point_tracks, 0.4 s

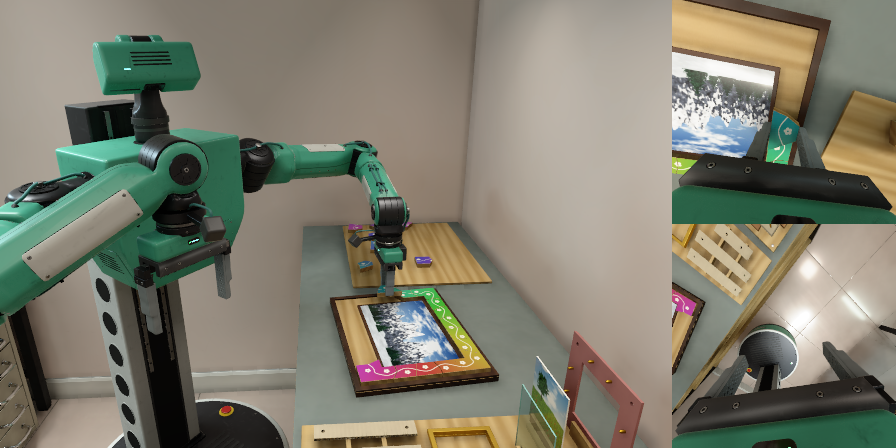R -209 118 688, 1 94 34, -60 28 -75, 110. L 134 164 1245, 1 94 35, -15 -34 93, 38. Base. Camera 638, -1 -94 -35
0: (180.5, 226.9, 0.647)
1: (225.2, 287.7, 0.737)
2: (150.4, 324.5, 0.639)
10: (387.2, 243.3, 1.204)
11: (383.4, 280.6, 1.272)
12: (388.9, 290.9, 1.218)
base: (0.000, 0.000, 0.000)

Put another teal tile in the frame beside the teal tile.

0: (180.5, 227.1, 0.647)
1: (225.3, 287.9, 0.737)
2: (150.4, 324.7, 0.639)
10: (387.8, 244.3, 1.205)
11: (384.3, 282.4, 1.269)
12: (388.9, 291.0, 1.224)
